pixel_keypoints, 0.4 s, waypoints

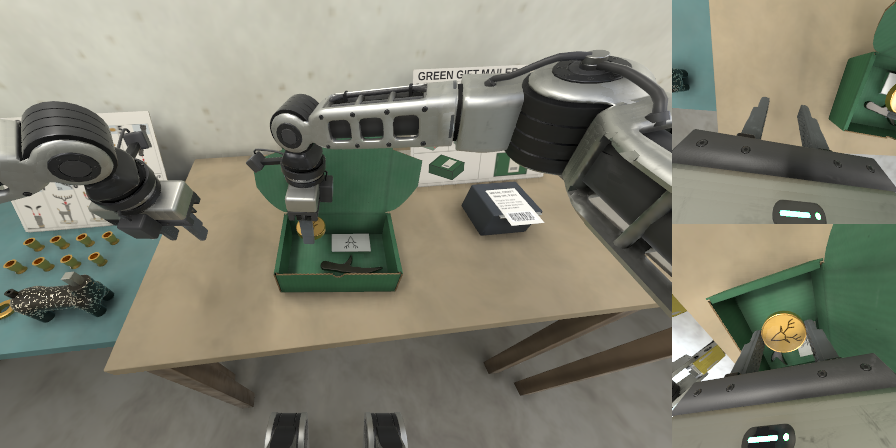R -50 2 499, 0 66 75, 5 -75 66, 56. L -257 15 433, 0 44 90, 100 1 0, 40. Base. Head 0 49. Camera 487, 0 -66 -75

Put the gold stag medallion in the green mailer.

R462430512468520517470483503 L301455500 B500500500
